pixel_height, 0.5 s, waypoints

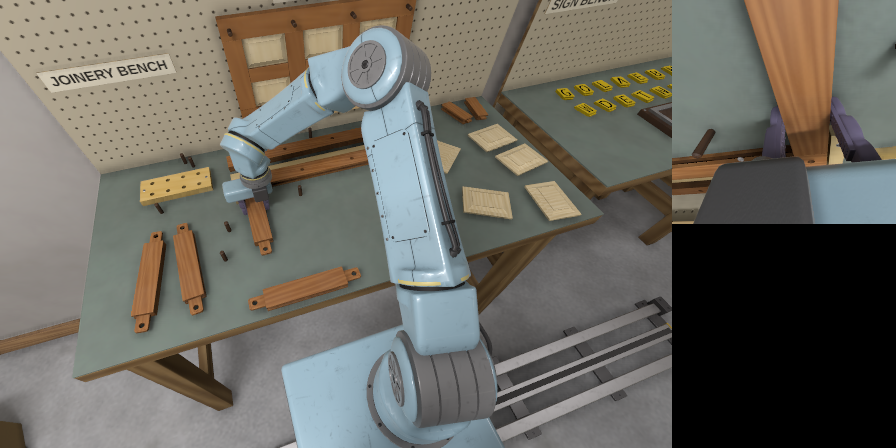R -179 621 518, 1 100 -2, -95 0 -32, 41. Base. Camera 634, 0 80 59, 100 0 0

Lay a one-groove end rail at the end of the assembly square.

R261204012501500500510 B500500500
